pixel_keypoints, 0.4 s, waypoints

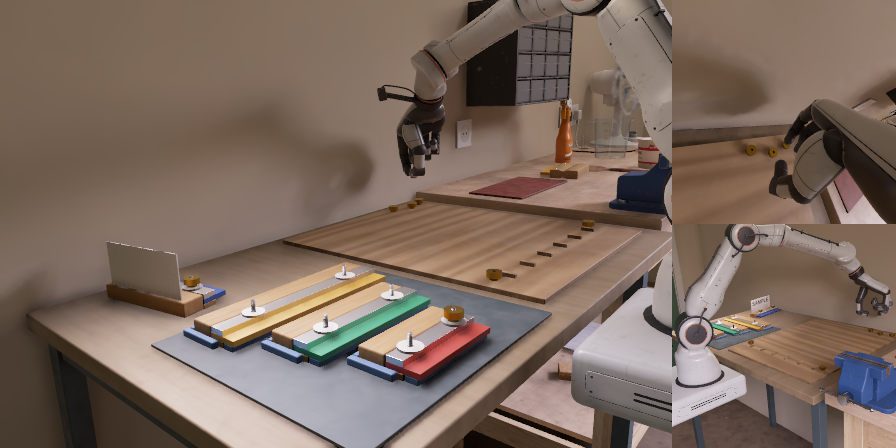R 187 -113 1379, 5 98 21, -11 -21 97, 19, tips 24 38 154, 24 95 156, 9 62 105, -14 57 94, -30 55 85. Camera 317, -4 -97 -24

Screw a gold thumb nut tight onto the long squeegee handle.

R573382524576454528572451522t500500500i500500500m500500500r500500500l500500499
